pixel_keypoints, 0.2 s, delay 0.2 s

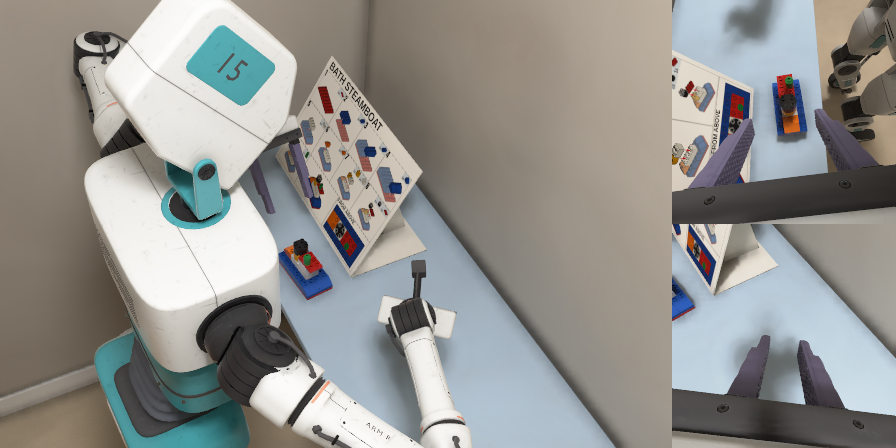R 162 168 1583, 16 6 99, 96 22 -17, 37. L -99 -51 1755, 29 91 29, -85 38 -37, 80. Base. Camera 1433, 2 -67 -74

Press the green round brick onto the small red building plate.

done
